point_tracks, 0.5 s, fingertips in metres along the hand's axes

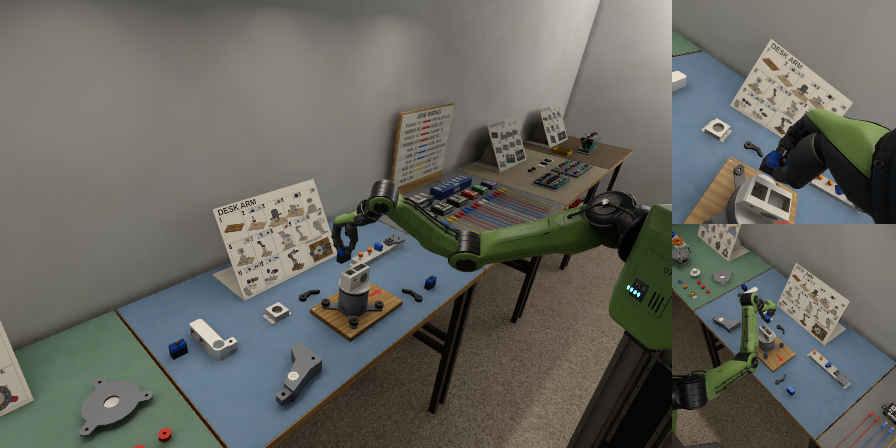R 24 70 1161, -6 88 47, -68 -38 63, 15, tips 15 31 124, 24 60 125, 6 61 125, -10 43 56. Base. Camera 826, 6 -88 -46
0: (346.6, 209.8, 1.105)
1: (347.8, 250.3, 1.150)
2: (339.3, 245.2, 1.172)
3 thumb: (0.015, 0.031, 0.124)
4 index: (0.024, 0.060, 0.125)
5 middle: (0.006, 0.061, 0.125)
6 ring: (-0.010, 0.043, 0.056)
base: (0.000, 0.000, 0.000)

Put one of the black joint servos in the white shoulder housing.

0: (346.0, 210.1, 1.104)
1: (345.5, 249.5, 1.154)
2: (340.5, 246.5, 1.167)
3 thumb: (0.017, 0.050, 0.118)
4 index: (0.022, 0.049, 0.121)
5 middle: (0.006, 0.053, 0.121)
base: (-0.052, 0.000, -0.004)
